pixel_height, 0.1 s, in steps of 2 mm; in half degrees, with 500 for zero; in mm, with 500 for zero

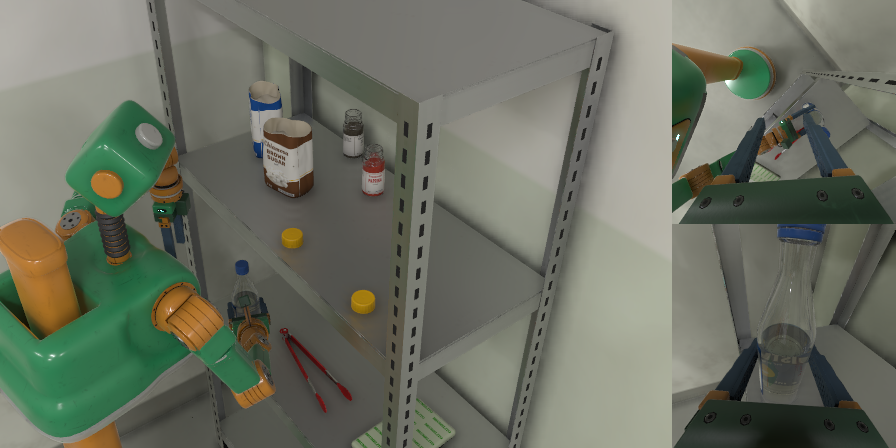R -228 1245 1337, -21 30 93, 98 -1 22, 63. L -345 983 1235, 0 100 1, 10 -1 99, 56. Camera 1908, 0 60 80, 100 1 0

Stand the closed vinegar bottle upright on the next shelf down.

R245305331500500500517 L175246463
